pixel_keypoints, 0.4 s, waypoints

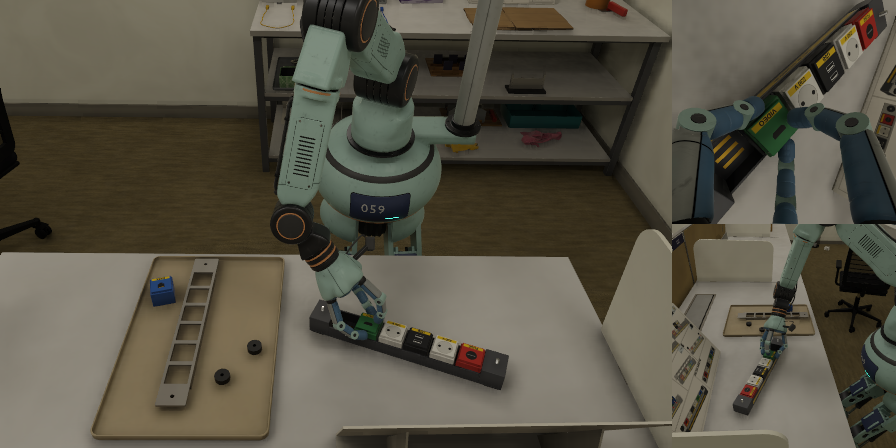R 69 181 1070, 58 76 29, 3 34 -94, 33, tips 0 -29 147, 10 6 141, -27 19 147. Base. Camera 855, 2 -79 -62

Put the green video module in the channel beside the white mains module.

R499573501535634495537650508t500501499i500500500m501498499 B500500500
